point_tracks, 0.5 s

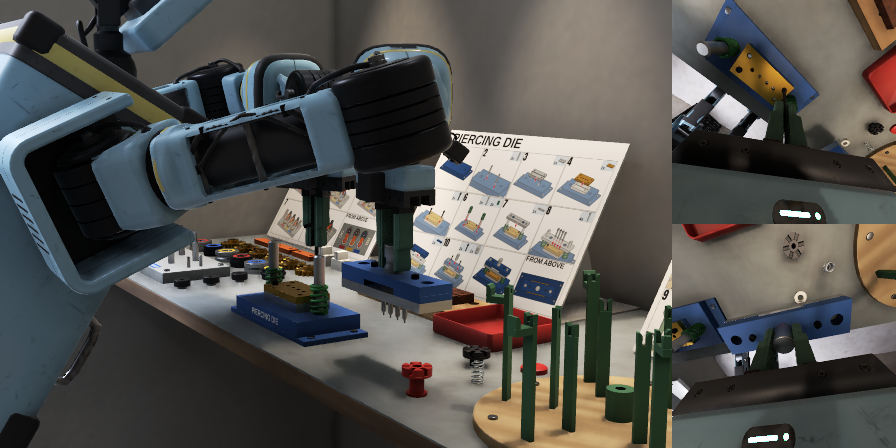R 74 45 1290, 1 99 15, 51 13 -85, 24. L -29 20 1494, 0 99 15, 88 7 -47, 4. Base. Camera 384, 0 -99 -15
0: (393.5, 163.4, 1.272)
1: (383.9, 255.7, 1.309)
2: (403.3, 261.2, 1.271)
10: (315.0, 154.7, 1.476)
11: (322.5, 237.5, 1.488)
12: (308.0, 236.2, 1.500)
base: (0.000, 0.000, 0.000)

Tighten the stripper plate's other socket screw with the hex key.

0: (392.7, 158.2, 1.271)
1: (388.4, 252.1, 1.298)
2: (397.4, 254.6, 1.281)
10: (315.9, 154.4, 1.476)
11: (321.8, 235.9, 1.500)
12: (310.4, 237.2, 1.488)
